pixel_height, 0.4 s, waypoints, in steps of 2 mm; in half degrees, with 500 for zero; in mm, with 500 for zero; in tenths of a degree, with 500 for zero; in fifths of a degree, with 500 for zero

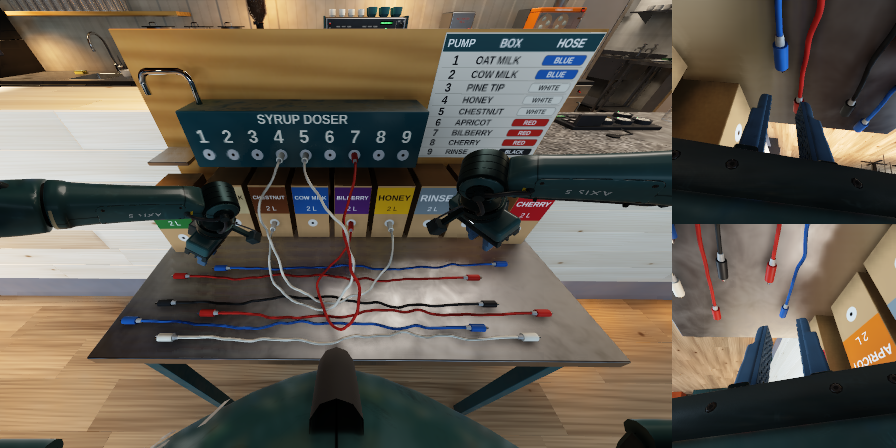R 315 348 344, 46 86 21, -42 0 91, 26. L -322 429 369, -49 86 11, -21 0 -98, 26. Base. Head 0 41. Camera 1303, 0 66 75, 100 0 0

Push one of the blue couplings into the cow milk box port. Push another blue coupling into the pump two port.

R505254431499537500500 L218256426500480500500 B500500500
